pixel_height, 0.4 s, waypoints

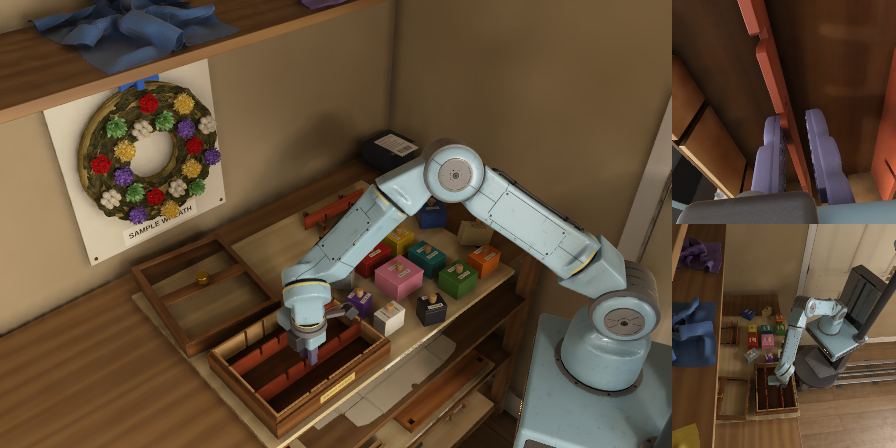R -49 956 825, 2 100 1, -67 1 74, 16. Camera 1015, 0 60 80, 100 0 0

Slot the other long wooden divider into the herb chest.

R312348079500505500500
